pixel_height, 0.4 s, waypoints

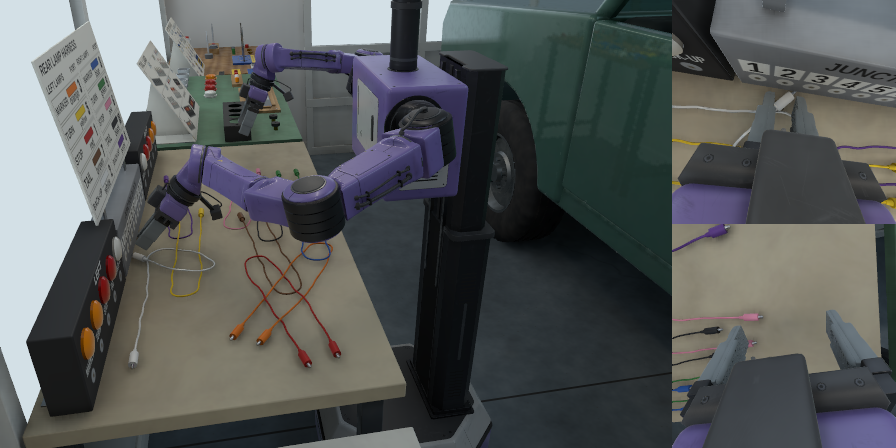R -270 506 1601, -42 91 -8, -18 0 98, 94. L -403 574 1037, -66 74 -12, -18 0 98, 23. Base. Camera 626, 0 46 89, 100 0 0

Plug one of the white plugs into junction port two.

R243124120 L159227075501514492500 B500500500
